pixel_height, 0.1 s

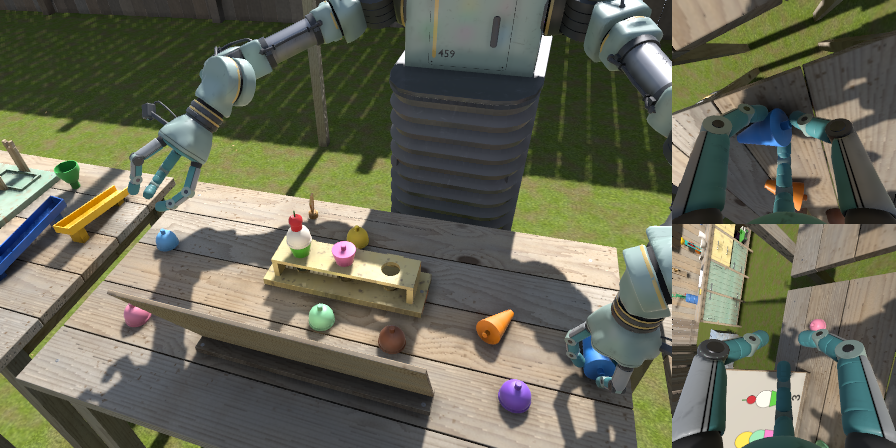R -360 492 663, -63 57 -53, 44 82 37, 40, tips 0 -28 147, 24 14 147, -24 14 146. L 360 706 419, 1 100 6, -16 6 -99, 35, tips 0 16 147, 26 -15 147, -26 -15 147. Base. Camera 732, -5 66 75, 100 8 0

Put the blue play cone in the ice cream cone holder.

R149193240t500500500i500500500m500500500 L600369026500500500484t500497496i484509494m516509494 B500500500
